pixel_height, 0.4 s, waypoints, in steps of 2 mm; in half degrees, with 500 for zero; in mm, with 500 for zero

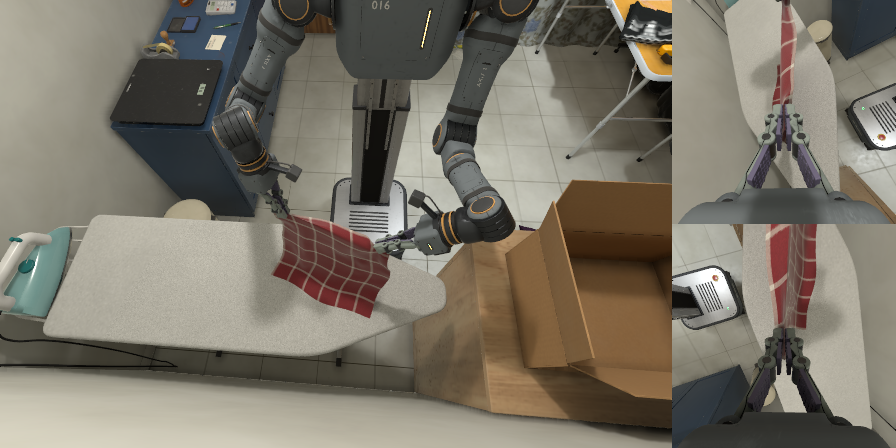R -150 656 353, 21 95 -23, -37 -14 -92, 2. L 84 656 260, -75 65 5, 35 34 87, 2. Camera 1763, -3 90 43, 100 3 0

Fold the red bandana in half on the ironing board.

R272178595497497501499 L387211595485502513499
